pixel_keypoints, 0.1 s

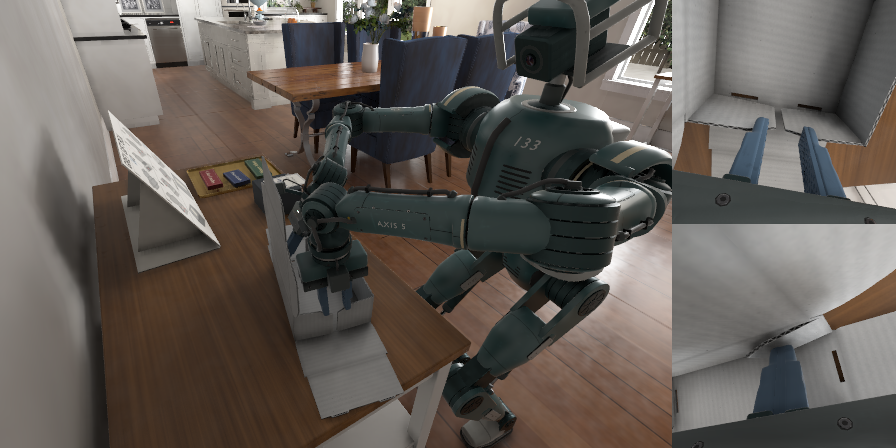R -115 74 793, -49 86 14, -28 -31 91, 0. L 0 147 639, 6 82 57, 95 -22 21, 30. Base. Camera 551, 2 -84 -55

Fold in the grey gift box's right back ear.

R475477501450548502449543502 L493555512513622511484635510 B500500500
